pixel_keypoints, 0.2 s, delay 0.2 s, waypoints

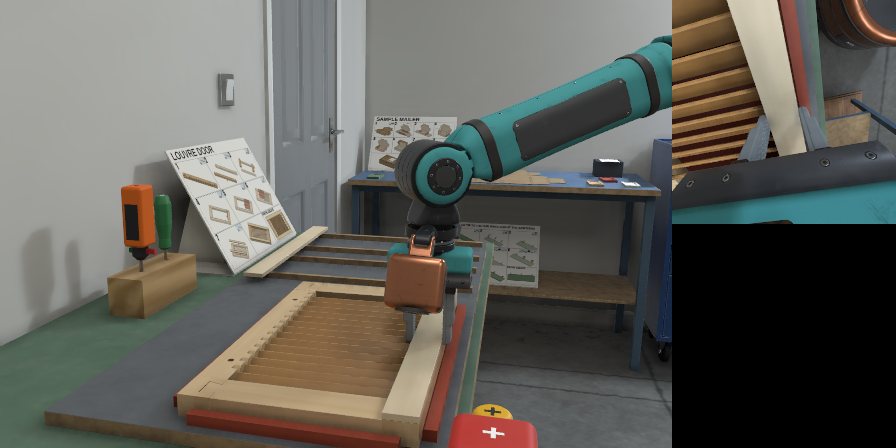R 129 151 902, 1 98 20, 97 5 -25, 39. Camera 387, 0 -98 -20

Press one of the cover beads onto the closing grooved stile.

R594532499566653501616661498
